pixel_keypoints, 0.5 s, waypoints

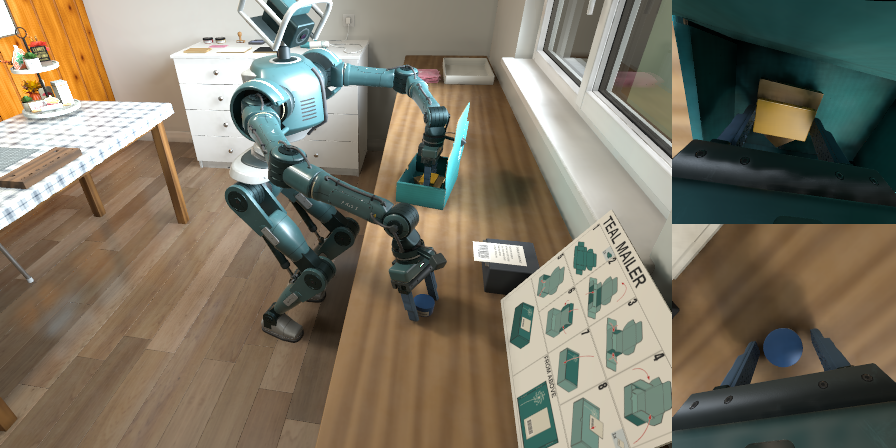R 195 180 935, 29 90 33, -66 44 -60, 72. L 317 -159 1415, 4 83 56, -41 52 -75, 74. Base. Camera 694, -4 -83 -56

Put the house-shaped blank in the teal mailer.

R573549500592610486580627515 L596381502588441499596420505 B500500500
